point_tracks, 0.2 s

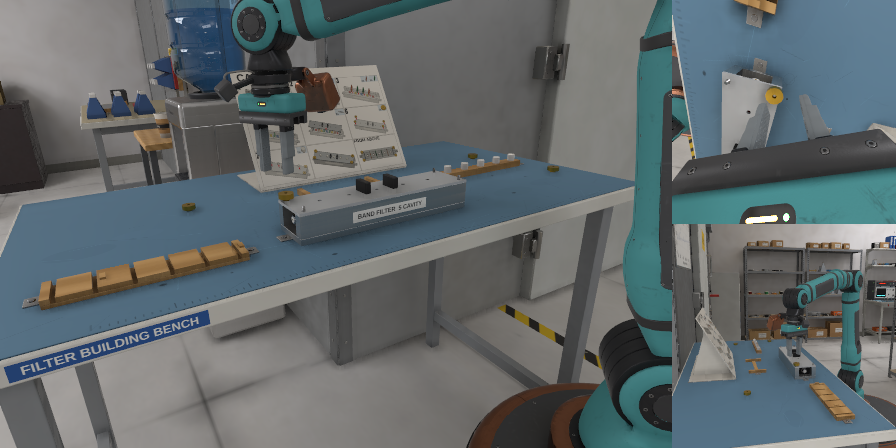R -104 -103 774, 3 93 36, -84 -17 52, 40. Camera 295, -4 -93 -36
0: (269.8, 93.1, 0.731)
1: (289.1, 166.1, 0.758)
2: (262.8, 162.6, 0.789)

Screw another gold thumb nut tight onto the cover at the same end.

0: (258.3, 87.6, 0.739)
1: (279.0, 159.7, 0.769)
2: (251.1, 157.3, 0.794)
